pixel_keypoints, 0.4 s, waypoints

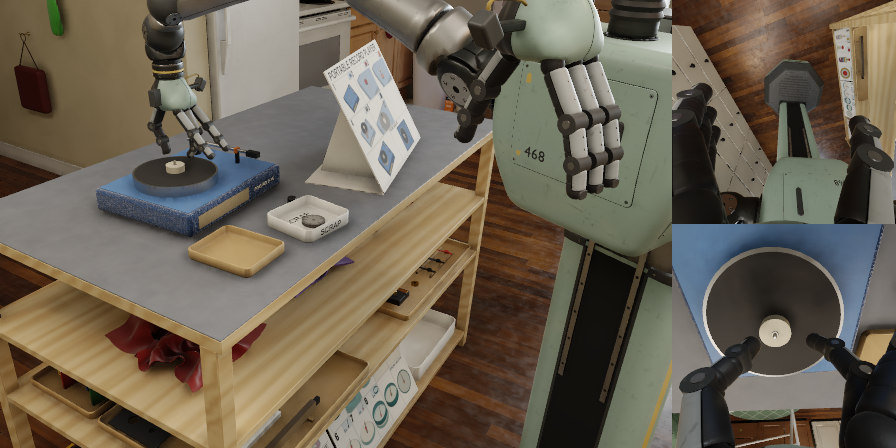R -324 -155 1272, 1 90 43, 90 18 -40, 44, tips 0 -32 145, 23 102 130, 0 30 147, -23 99 132. L 176 -70 578, -3 89 45, -58 -38 72, 126, tips 0 76 145, 23 -74 147, 0 -74 147, -23 -74 147. Camera 573, 3 -89 -45

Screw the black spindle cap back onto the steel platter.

R375287499371372494393374507t500507500i500501499m500493500r500503497 L710187501631355500755424501
